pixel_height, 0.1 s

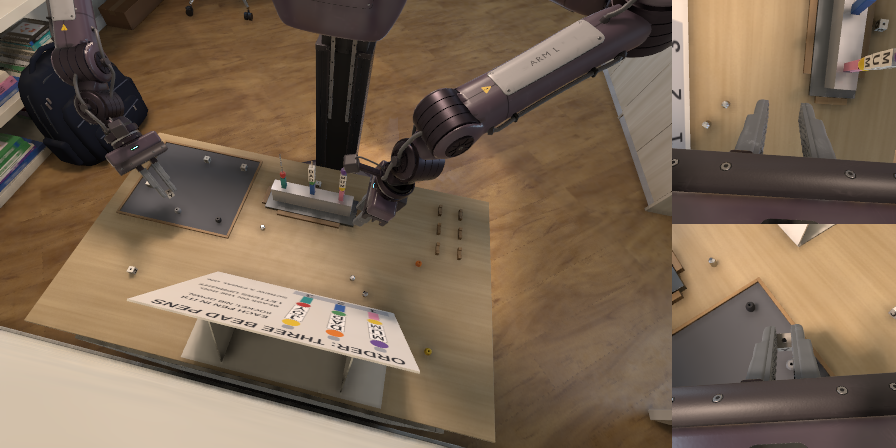R -359 621 443, 51 71 -50, -69 -1 -72, 13. L 85 574 364, -31 95 10, 23 -3 97, 28. Base. Camera 786, 5 86 50, 100 -5 0

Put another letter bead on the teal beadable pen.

R186179188501468500487 L362234189498471489500 B500500500
